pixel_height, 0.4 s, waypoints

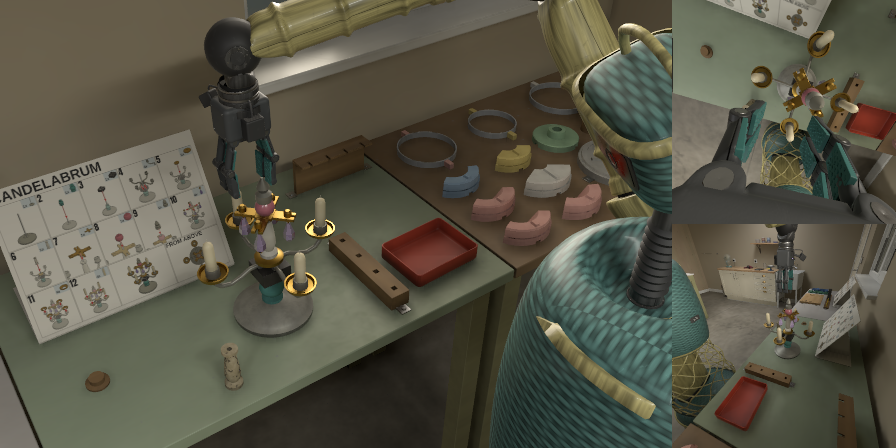R -158 705 1054, 1 100 0, 83 0 56, 56. Camera 1062, -1 61 79, 100 1 0

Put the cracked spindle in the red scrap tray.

R228259260500500500500
